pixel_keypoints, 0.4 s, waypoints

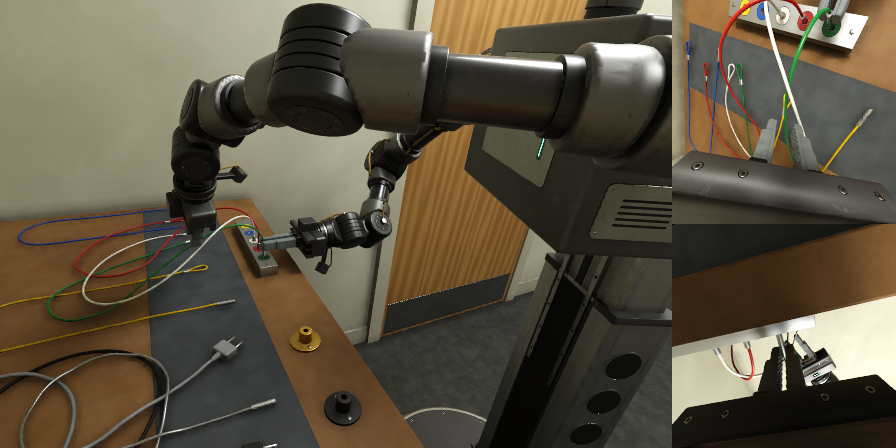R -154 44 833, -89 13 -43, 44 42 -79, 7. L -280 22 736, -29 65 71, 45 74 -50, 22. Base. Camera 1268, 8 -90 -43

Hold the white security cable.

R479516500429525496432531503 L359457510361531509355507509 B500500500
